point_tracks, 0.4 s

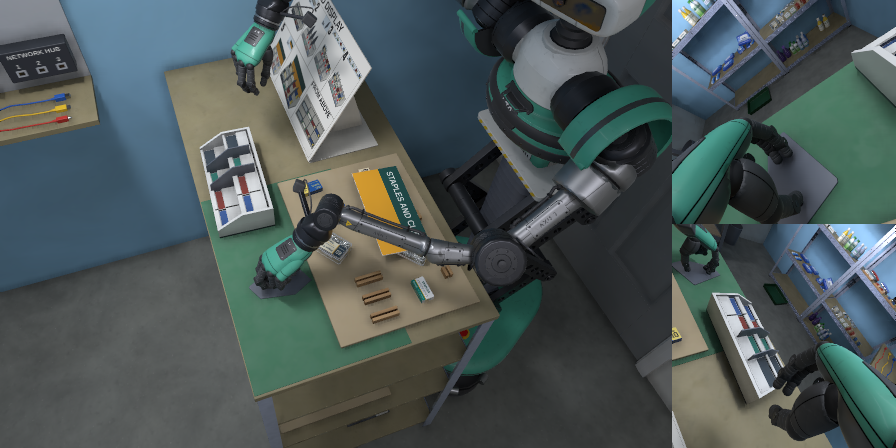R -181 -325 1287, -4 58 81, -62 63 -47, 17, tips 15 31 124, 23 63 125, 7 63 125, -10 40 66, -21 38 59. L -121 113 1192, -3 57 82, 90 -34 27, 40, tips 15 -19 124, 24 -74 125, 6 -75 125, -10 -40 67, -21 -39 60. Base. Camera 1926, 3 -57 -82
0: (253.1, 40.6, 1.189)
1: (263.0, 80.1, 1.296)
2: (252.0, 88.2, 1.278)
3: (0.015, 0.031, 0.124)
4: (0.023, 0.063, 0.125)
5: (0.007, 0.063, 0.125)
6: (-0.010, 0.040, 0.066)
7: (-0.021, 0.038, 0.059)
10: (276.2, 245.0, 1.094)
11: (292.2, 270.0, 1.200)
12: (266.2, 280.0, 1.184)
13: (0.015, -0.019, 0.124)
14: (0.024, -0.074, 0.125)
15: (0.006, -0.075, 0.125)
16: (-0.010, -0.040, 0.067)
17: (-0.021, -0.039, 0.060)
base: (0.000, 0.000, 0.000)

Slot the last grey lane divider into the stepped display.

0: (252.9, 40.8, 1.189)
1: (262.9, 80.2, 1.295)
2: (251.7, 88.5, 1.278)
5: (0.006, 0.063, 0.125)
7: (-0.021, 0.039, 0.059)
10: (281.8, 263.9, 1.073)
11: (298.0, 287.9, 1.179)
12: (271.1, 297.8, 1.164)
13: (0.014, -0.019, 0.125)
14: (0.023, -0.074, 0.125)
15: (0.006, -0.074, 0.125)
16: (-0.010, -0.040, 0.066)
